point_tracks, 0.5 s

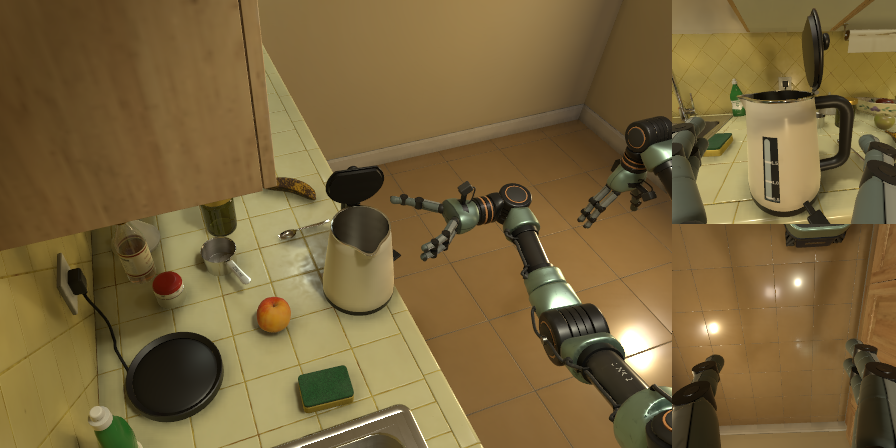R 675 -27 1322, 0 71 71, -94 24 -24, 126, tips 0 -75 146, 12 74 147, -12 74 147. L 148 2 1103, -97 18 -19, -26 -62 74, 126, tips 0 87 138, 12 -87 138, -12 -87 138. Camera 948, 0 -71 -71
0: (628.0, 174.3, 1.237)
1: (633.5, 205.1, 1.339)
2: (584.6, 218.9, 1.304)
3: (0.000, -0.075, 0.146)
4: (0.012, 0.074, 0.147)
5: (-0.012, 0.074, 0.147)
10: (461.0, 213.4, 1.125)
11: (395.0, 202.9, 1.157)
12: (420.7, 246.9, 1.048)
13: (0.000, 0.087, 0.138)
14: (0.012, -0.087, 0.138)
15: (-0.012, -0.087, 0.138)

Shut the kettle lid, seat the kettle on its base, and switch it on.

0: (627.8, 174.4, 1.237)
1: (633.3, 205.2, 1.339)
2: (584.4, 219.0, 1.304)
10: (427.9, 221.9, 1.108)
11: (361.7, 211.5, 1.139)
12: (385.0, 256.9, 1.031)
13: (0.000, 0.085, 0.139)
14: (0.012, -0.084, 0.141)
15: (-0.012, -0.084, 0.141)
